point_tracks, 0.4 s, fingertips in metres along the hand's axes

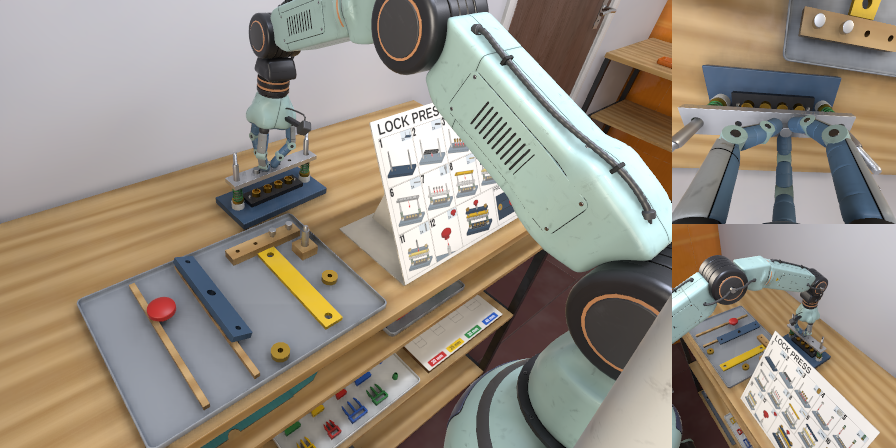R -139 -128 934, -14 78 60, -94 7 -32, 10, tips 0 -11 146, 12 7 147, -12 7 147. Base. Camera 612, 9 -76 -64
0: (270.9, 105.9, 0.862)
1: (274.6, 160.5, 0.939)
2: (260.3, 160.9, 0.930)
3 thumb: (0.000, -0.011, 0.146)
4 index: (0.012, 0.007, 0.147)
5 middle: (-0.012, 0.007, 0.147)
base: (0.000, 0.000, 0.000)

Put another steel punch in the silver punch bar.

0: (270.9, 106.3, 0.862)
1: (275.3, 160.9, 0.940)
2: (259.6, 161.3, 0.929)
3 thumb: (0.000, -0.013, 0.146)
4 index: (0.014, 0.008, 0.147)
5 middle: (-0.014, 0.008, 0.147)
